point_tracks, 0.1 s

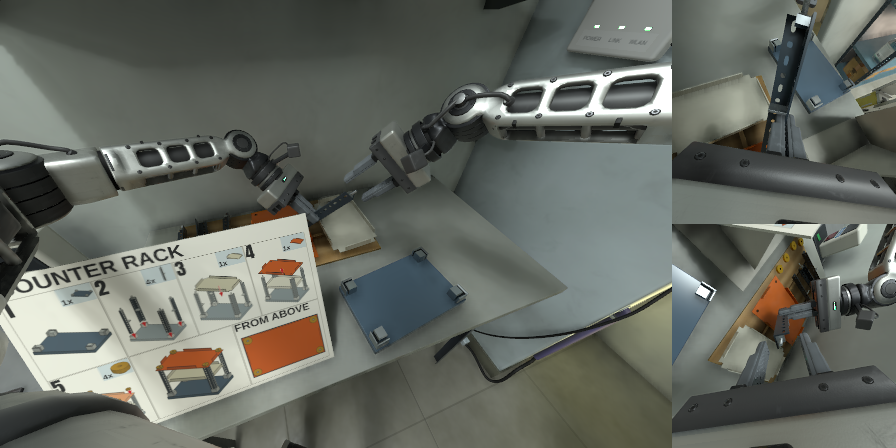R 47 -75 448, -69 39 61, -69 -62 -38, 44. L -52 -18 527, 69 62 38, -23 68 -70, 1. Base. Camera 512, 0 -72 -69
0: (412.2, 149.7, 0.375)
1: (368.4, 195.9, 0.460)
2: (347.6, 174.0, 0.436)
10: (272.3, 179.9, 0.481)
11: (311.4, 218.3, 0.519)
12: (314.1, 212.4, 0.534)
base: (0.000, 0.000, 0.000)

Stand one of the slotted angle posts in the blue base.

0: (397.2, 160.7, 0.393)
1: (357.7, 203.2, 0.478)
2: (337.2, 182.6, 0.454)
10: (272.5, 179.7, 0.482)
11: (311.6, 217.9, 0.520)
12: (314.2, 212.3, 0.534)
